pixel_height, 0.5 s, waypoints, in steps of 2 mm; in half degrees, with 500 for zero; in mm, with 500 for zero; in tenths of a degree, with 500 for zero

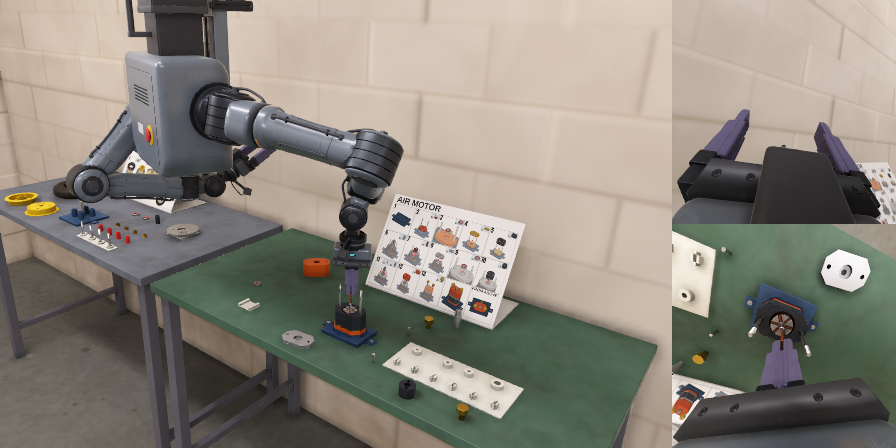R 54 668 1312, 0 100 0, -99 0 12, 2. L -223 394 1771, 73 -51 45, 52 0 -85, 94. Base. Camera 1640, 1 35 94, 100 -2 0

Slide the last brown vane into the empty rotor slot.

R351292480500500500498 L263144623500500500500 B500500500
